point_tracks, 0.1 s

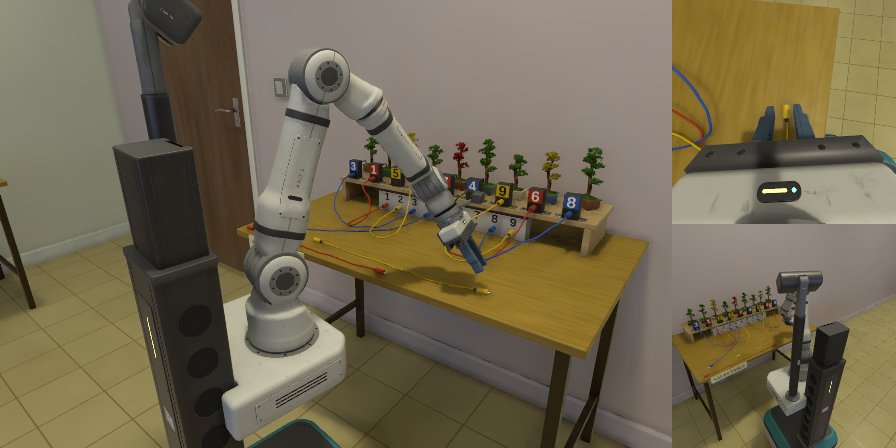R 338 96 1081, 54 84 3, -47 33 -82, 26. Base. Camera 568, -4 -93 -36
0: (451.2, 220.7, 1.077)
1: (480.3, 259.7, 1.100)
2: (476.2, 267.6, 1.062)
base: (0.000, 0.000, 0.000)

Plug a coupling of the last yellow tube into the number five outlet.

0: (451.8, 223.0, 1.076)
1: (480.9, 262.1, 1.098)
2: (476.4, 270.2, 1.060)
